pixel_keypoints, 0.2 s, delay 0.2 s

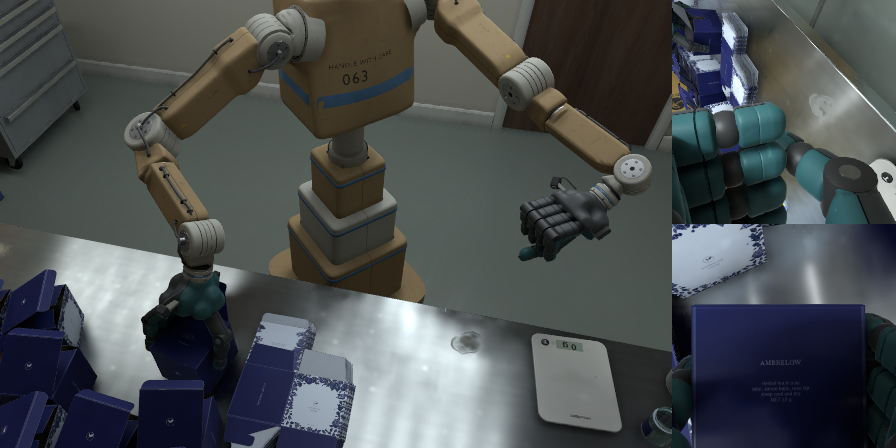R -321 264 1188, -20 89 42, -89 -34 29, 120, tips 0 -79 180, 43 67 183, 14 67 183, -14 67 183, -43 67 183. L 435 61 1214, -75 62 22, 56 43 70, 0, tips 0 0 181, 43 -9 145, 14 -9 145, -14 -9 145, -43 -9 145. Camera 1125, 0 -70 -72

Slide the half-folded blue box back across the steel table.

R358611503377695505331662501t500503501i500499500m500499500r500499500l500498500 L736489500t500500500i500499500m500500500r500500500l500500500
